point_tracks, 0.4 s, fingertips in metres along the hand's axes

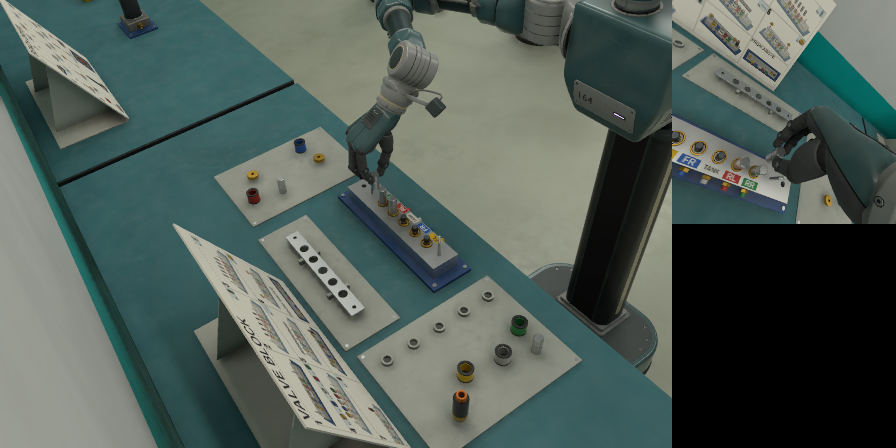R 73 -99 1207, 10 70 71, -88 40 -27, 9, tips 15 32 124, 24 58 126, 6 56 125, -10 42 58, -21 41 53. Base. Camera 1733, -11 -70 -71
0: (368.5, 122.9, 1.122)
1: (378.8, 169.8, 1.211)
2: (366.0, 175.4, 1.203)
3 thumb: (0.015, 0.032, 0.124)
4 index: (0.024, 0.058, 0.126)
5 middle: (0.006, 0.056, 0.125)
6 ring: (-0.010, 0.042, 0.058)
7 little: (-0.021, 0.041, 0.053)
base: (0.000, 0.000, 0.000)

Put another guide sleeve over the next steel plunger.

0: (397.1, 143.6, 1.098)
1: (403.6, 190.4, 1.186)
2: (395.3, 195.0, 1.180)
3 thumb: (0.016, 0.040, 0.122)
4 index: (0.023, 0.053, 0.124)
5 middle: (0.006, 0.052, 0.124)
6 ring: (-0.011, 0.042, 0.058)
